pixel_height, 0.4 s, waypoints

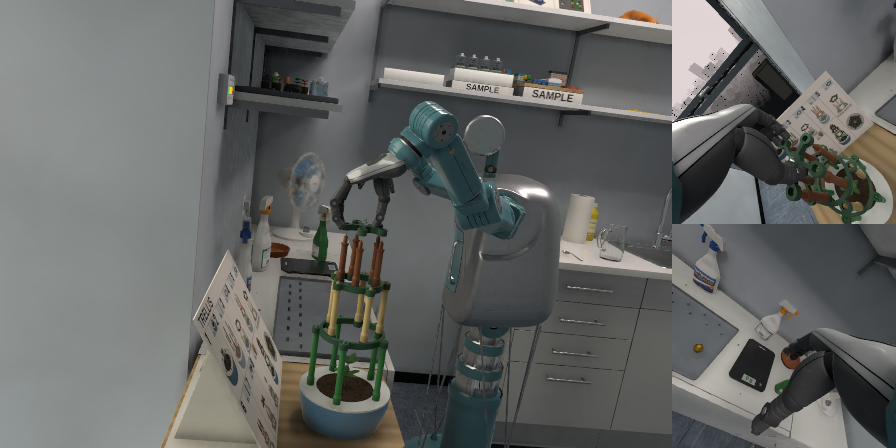R 179 260 1992, 0 100 0, -100 0 8, 96, tips 15 -12 123, 21 106 124, 4 106 125. L 70 200 1014, 0 100 -1, 100 0 2, 49, tips 18 -18 126, 22 -81 126, 3 -82 127. Base. Camera 607, 2 20 98, 99 -12 0

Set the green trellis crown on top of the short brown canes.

L359226398498505500485t501486498i499508499m501507499 B500500500
